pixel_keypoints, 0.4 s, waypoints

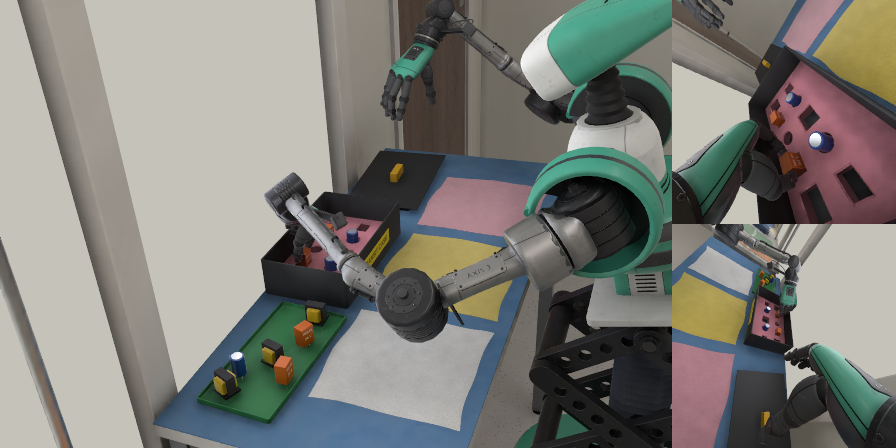R 179 -264 1720, 8 87 49, -74 38 -56, 96, tips 15 -12 123, 21 106 124, 4 106 125, -13 107 122, -28 104 102. L -67 56 1542, -17 79 58, -40 49 -78, 13, tips 16 -27 124, 16 -64 125, 7 -45 63, -10 -43 56, -22 -42 51. Base. Camera 849, -8 -87 -49

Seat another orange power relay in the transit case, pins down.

R576248500 L476474504465550507469542500t501485496i501513495m500501501r500500500l500500501 B500500500
